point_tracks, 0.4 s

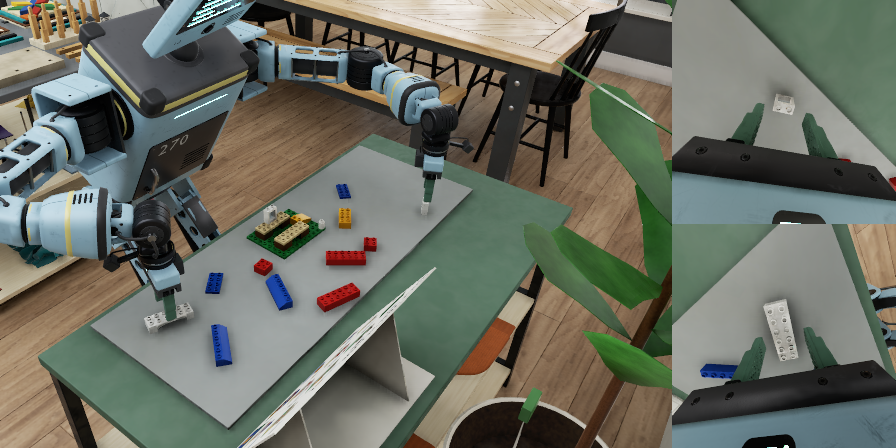R -354 167 1224, -5 80 60, -53 -53 66, 55. L 244 -89 1567, -4 79 61, -13 60 -79, 55. Base. Camera 938, 4 -80 -60
0: (156.9, 259.3, 1.152)
1: (170.6, 314.9, 1.199)
2: (158.4, 292.7, 1.248)
10: (433.2, 150.4, 1.494)
11: (426.8, 197.6, 1.538)
12: (427.0, 182.0, 1.597)
base: (0.000, 0.000, 0.000)

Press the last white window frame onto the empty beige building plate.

0: (156.8, 259.3, 1.152)
1: (170.6, 314.9, 1.199)
2: (158.3, 292.6, 1.248)
10: (432.9, 151.8, 1.496)
11: (426.5, 198.9, 1.540)
12: (426.8, 183.3, 1.599)
